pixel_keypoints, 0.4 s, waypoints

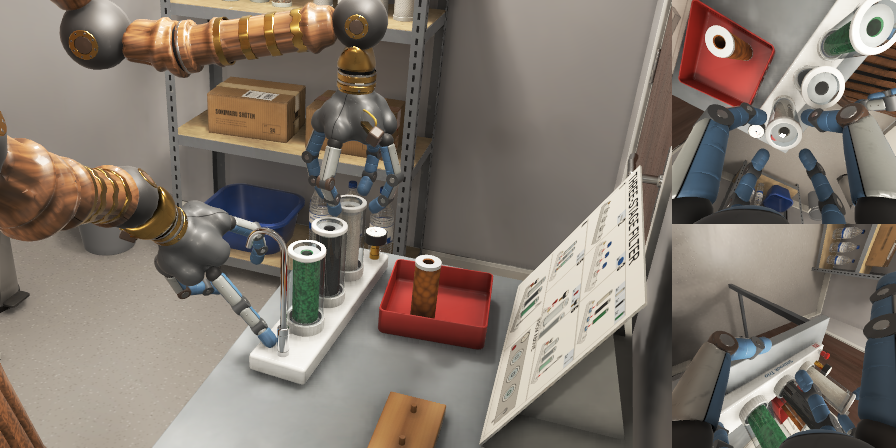R -162 76 1225, 40 39 83, 78 -62 -8, 56, tips 0 -38 179, 144 0 159, 0 38 179, -153 0 151. L 23 -47 1244, -4 89 46, -51 37 -77, 73, tips 0 46 179, 46 0 179, 0 -46 179, -47 0 179. Camera 1564, 4 -89 -46

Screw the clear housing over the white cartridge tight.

R359531500380592501419547500i502500498m500500500r497497495 L516360502513483497512444509t500500500i501500500m500500500r500500500
